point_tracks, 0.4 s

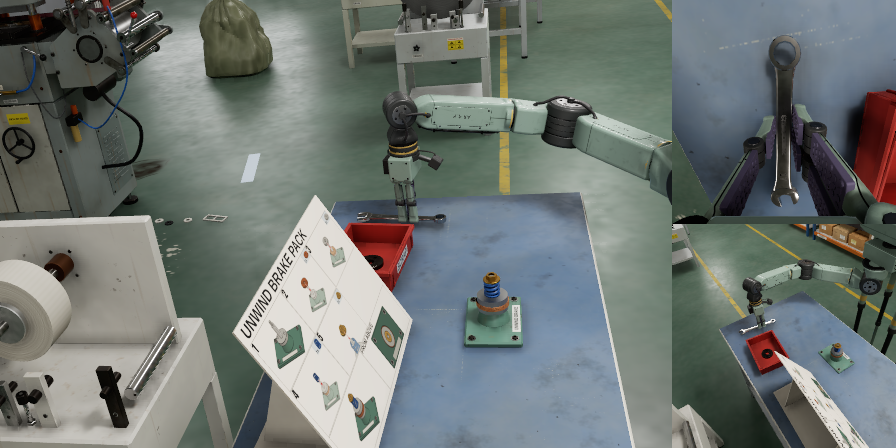R 169 -27 1809, 13 89 44, -35 46 -82, 17. Base. Camera 830, -13 -89 -44
0: (404.0, 162.8, 1.757)
1: (411.0, 207.6, 1.824)
2: (406.6, 214.7, 1.794)
base: (0.000, 0.000, 0.000)

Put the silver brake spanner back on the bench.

0: (403.6, 168.1, 1.763)
1: (409.6, 214.0, 1.824)
2: (407.2, 218.0, 1.808)
